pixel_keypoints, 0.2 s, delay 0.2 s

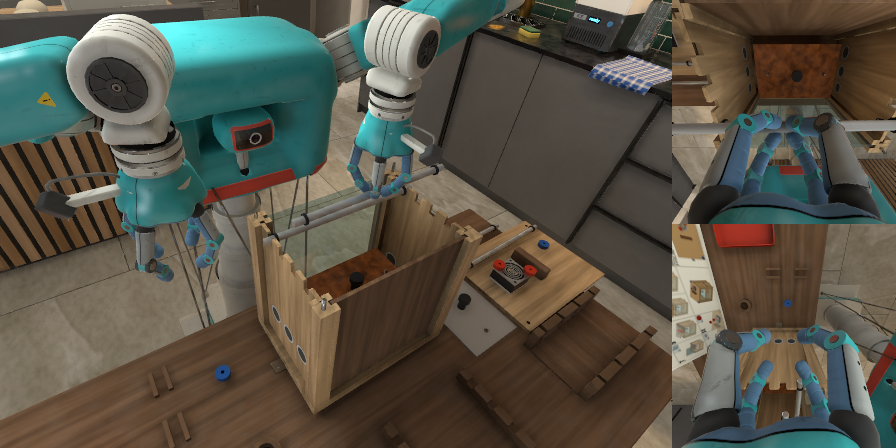R -185 35 444, -8 75 66, 20 -63 75, 43, tips 0 -28 123, 28 0 123, 0 28 123, -28 0 123. L 63 -55 588, -7 75 66, -20 63 -75, 11, tips 0 12 121, 13 0 122, 0 -13 121, -13 0 122. Base. Camera 650, 7 -75 -66

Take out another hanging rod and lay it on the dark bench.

R320415501329574496358515504i499500500m500499500r500500500 L597310603580416598580407581t500490494i480500488m500519488r519500488 B500500500
